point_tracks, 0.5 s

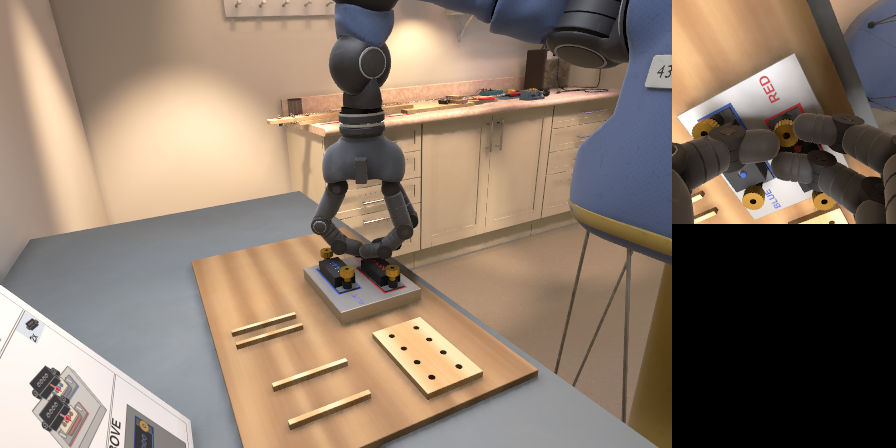R 45 45 618, 6 93 36, 99 -1 -14, 1, tips 0 -15 158, 15 16 160, -15 1 155. Camera 319, -6 -93 -36
0: (362.7, 174.4, 0.575)
1: (358.3, 253.8, 0.620)
2: (372.6, 253.8, 0.617)
3: (0.000, -0.015, 0.158)
4: (0.015, 0.016, 0.160)
5: (-0.015, 0.001, 0.155)

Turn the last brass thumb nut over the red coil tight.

0: (359.3, 173.1, 0.580)
1: (358.7, 249.7, 0.631)
2: (365.5, 254.5, 0.614)
3: (0.000, -0.005, 0.152)
4: (0.015, 0.005, 0.155)
